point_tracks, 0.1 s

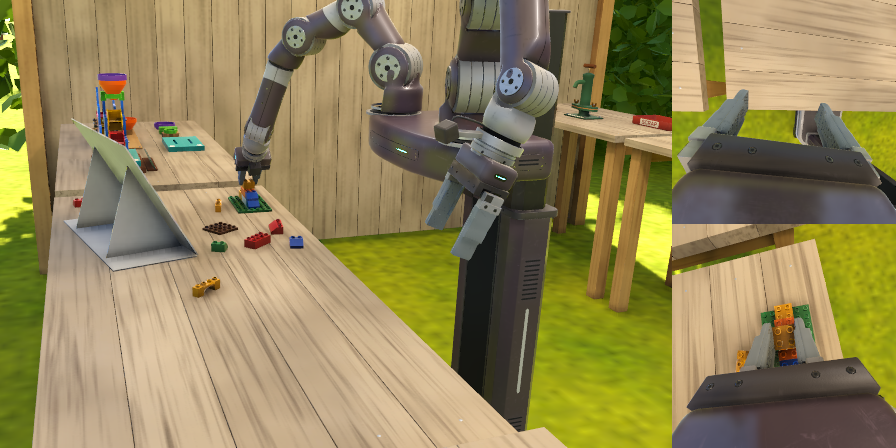R -252 -130 2013, -23 52 82, 95 -7 31, 30. L 161 14 996, -42 87 27, -22 -39 90, 94. Base. Camera 543, 3 -96 -29
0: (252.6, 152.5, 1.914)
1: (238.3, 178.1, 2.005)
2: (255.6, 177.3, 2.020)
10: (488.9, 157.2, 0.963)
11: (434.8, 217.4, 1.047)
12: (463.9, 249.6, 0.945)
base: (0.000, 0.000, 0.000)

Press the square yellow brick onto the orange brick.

0: (252.9, 153.2, 1.916)
1: (243.8, 178.7, 2.011)
2: (250.7, 178.3, 2.017)
10: (488.7, 157.0, 0.964)
11: (434.7, 217.3, 1.048)
12: (463.8, 249.4, 0.945)
